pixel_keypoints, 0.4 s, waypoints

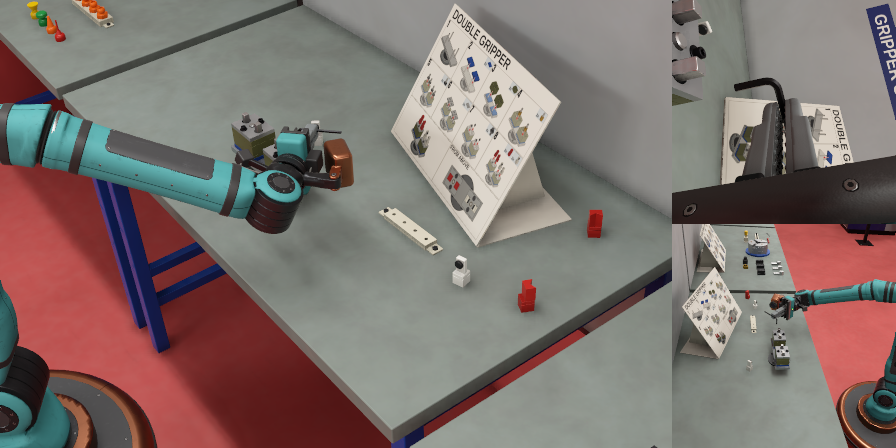R -46 -166 1754, 26 -58 77, -7 -81 -59, 5. Base. Camera 1119, -8 -78 -62

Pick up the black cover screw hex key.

R451411524468363521467350523 B500500500
